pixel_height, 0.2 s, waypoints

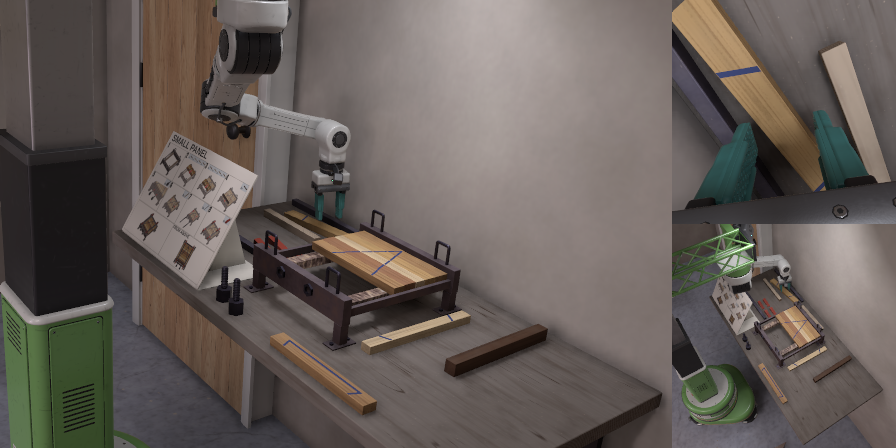R 46 773 2141, 3 100 2, -92 3 -38, 49. Base. Camera 842, 3 35 94, 100 -8 0

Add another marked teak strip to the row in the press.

R326213060498472502500 B500500500
